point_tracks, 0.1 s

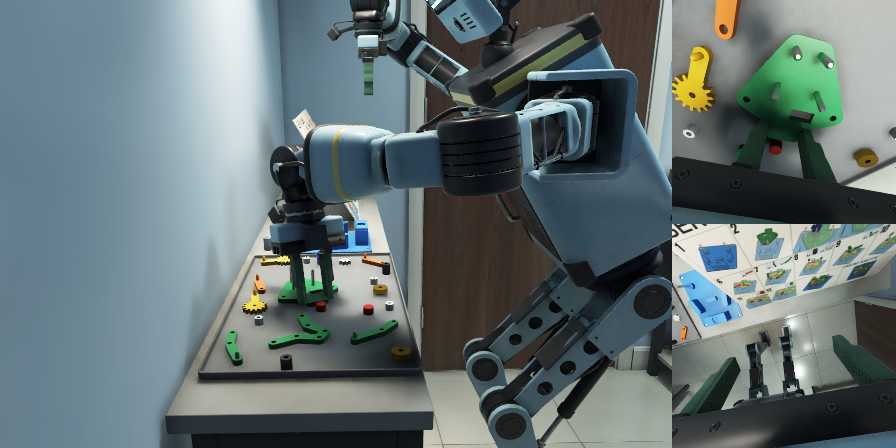R 79 -329 1312, 3 96 27, 5 -27 96, 110. L -34 113 873, 12 99 8, 90 -14 41, 35. Base. Camera 1181, -3 -96 -27
0: (366.9, 36.4, 1.280)
1: (367.6, 89.1, 1.250)
2: (367.3, 87.6, 1.375)
10: (304.9, 219.6, 0.864)
11: (329.6, 289.5, 0.884)
12: (298.4, 296.1, 0.862)
base: (0.000, 0.000, 0.000)

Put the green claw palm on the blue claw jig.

0: (366.9, 36.4, 1.280)
1: (367.7, 89.1, 1.250)
2: (367.3, 87.6, 1.375)
10: (305.3, 204.2, 0.859)
11: (319.2, 277.2, 0.871)
12: (307.4, 279.2, 0.864)
